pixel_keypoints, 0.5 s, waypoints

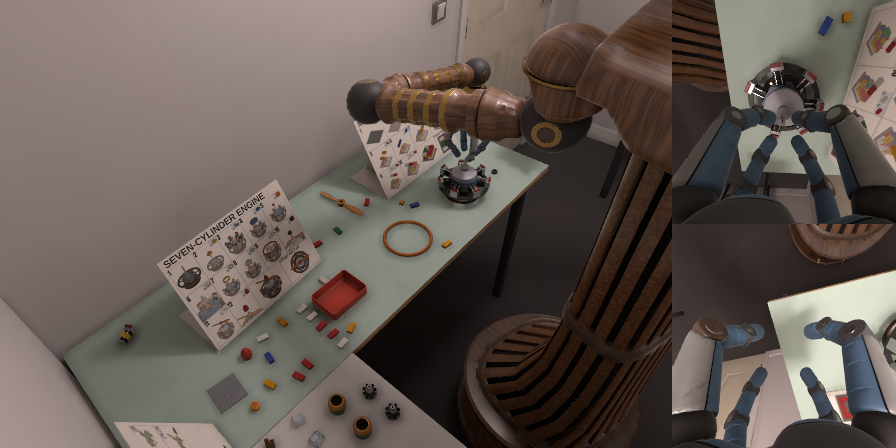R 714 -323 1737, 8 71 70, -97 -11 23, 83, tips 0 -51 178, 52 0 179, 0 51 178, -52 0 179. L 433 -240 1616, 9 72 69, -100 10 3, 38, tips 0 29 179, 29 0 179, 0 -28 179, -29 0 179. Base. Camera 1965, -9 -71 -70

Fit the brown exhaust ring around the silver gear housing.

R705319500714365500683362500t500500500i500500500m500499500r500500500 L633344500597395501660386499t500578502i616500479m500419500r384500479 B500500500
